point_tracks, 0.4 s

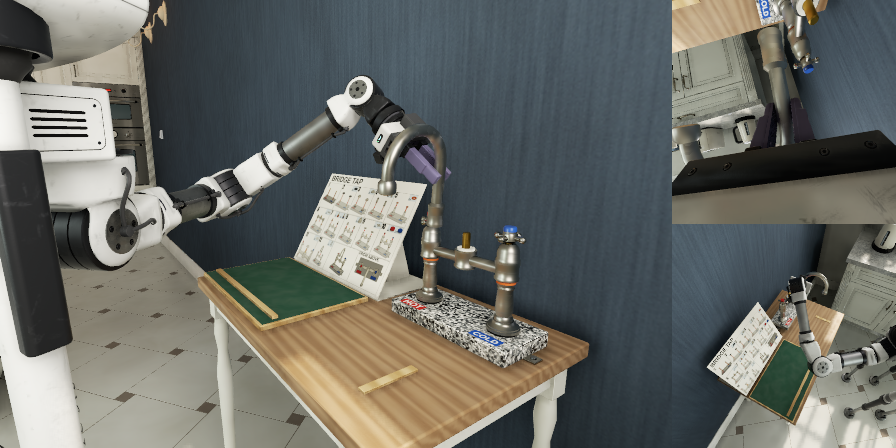R 180 -88 710, 55 74 -39, 76 -25 60, 19. Base. Camera 372, -1 -98 -20
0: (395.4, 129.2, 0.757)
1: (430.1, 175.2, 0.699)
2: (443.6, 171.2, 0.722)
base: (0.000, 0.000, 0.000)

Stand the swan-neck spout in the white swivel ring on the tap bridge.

0: (422.4, 127.7, 0.812)
1: (457.9, 163.6, 0.740)
2: (464.9, 163.1, 0.752)
